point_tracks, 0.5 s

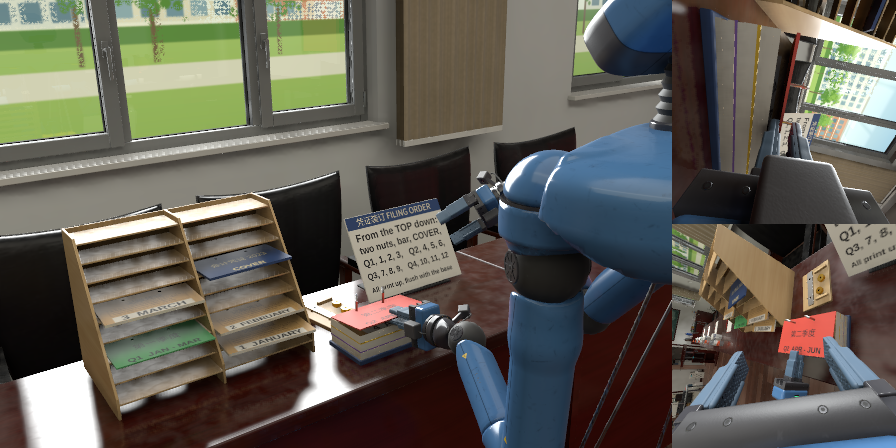R 266 10 1545, -84 52 17, 44 47 77, 94. L 141 210 1516, -55 -11 83, -10 -98 -19, 14. Base. Camera 1509, -3 -95 -30
0: (494.2, 200.3, 1.525)
1: (441.2, 215.4, 1.502)
2: (456.3, 238.2, 1.589)
10: (431.6, 327.1, 1.417)
11: (395.8, 307.7, 1.513)
12: (397.1, 321.8, 1.519)
base: (0.000, 0.000, 0.000)

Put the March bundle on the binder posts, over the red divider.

0: (494.3, 200.2, 1.525)
1: (441.3, 215.4, 1.501)
2: (456.3, 238.1, 1.588)
10: (418.4, 329.8, 1.359)
11: (382.0, 308.1, 1.455)
12: (383.6, 325.4, 1.463)
